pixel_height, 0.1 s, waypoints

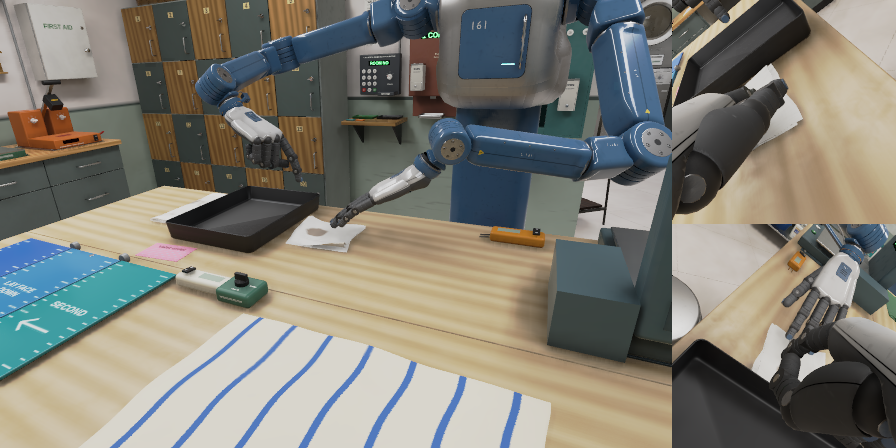R -201 285 1107, 0 100 1, 90 1 -44, 0, tips 47 111 134, 41 156 173, 8 57 90, -14 53 84, -31 54 77. L 127 408 947, -1 100 0, 93 1 -36, 42, tips 79 -147 105, 38 -204 137, 6 -218 145, -25 -206 138, -56 -174 120. Camera 417, -1 37 93, 100 4 0

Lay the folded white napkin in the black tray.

R267176132500500499501t500500500i500499500m500500501r500500500l500499500 L397240000500500499499t500500500m500500500r500501499
